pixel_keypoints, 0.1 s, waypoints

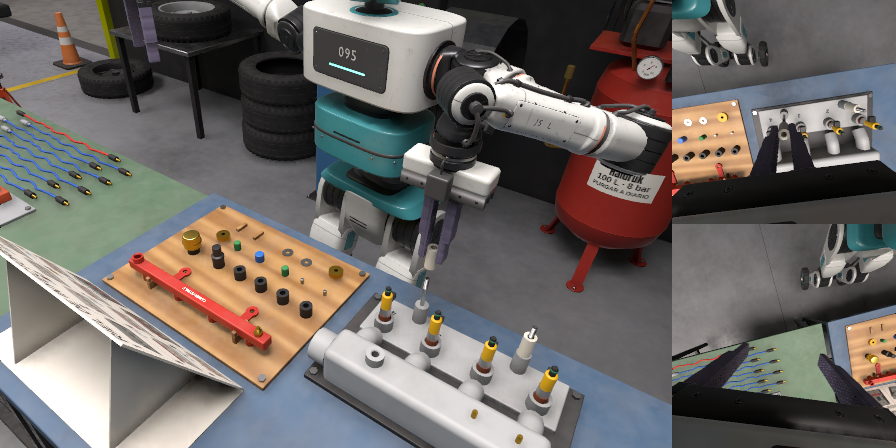R -453 -418 1112, -3 81 59, 54 51 -67, 128. L 157 43 753, -3 80 59, 82 36 -44, 19. Base. Camera 651, 4 -80 -60

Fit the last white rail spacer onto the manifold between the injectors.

R299156500302226500319250501 L607454508600550514589543503 B500500500
